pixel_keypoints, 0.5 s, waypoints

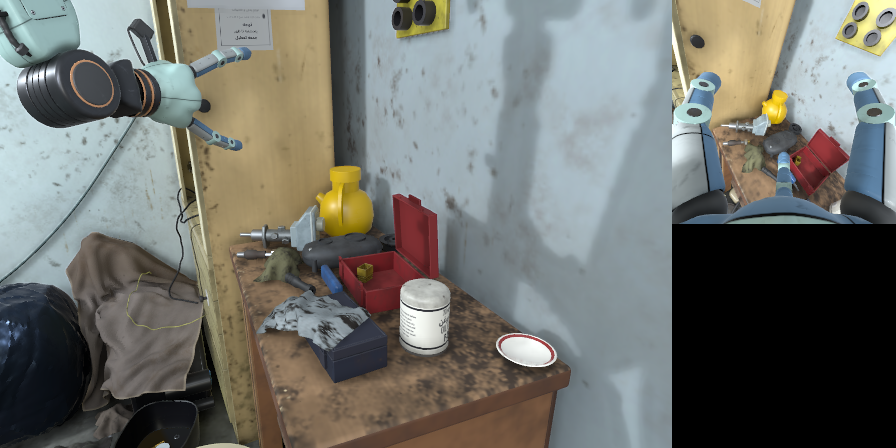R -191 -207 682, 39 -24 89, 90 28 -32, 142, tips 0 -82 147, 71 41 147, -71 41 147. Camera 1084, -4 -95 -32

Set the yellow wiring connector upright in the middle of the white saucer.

R341440568
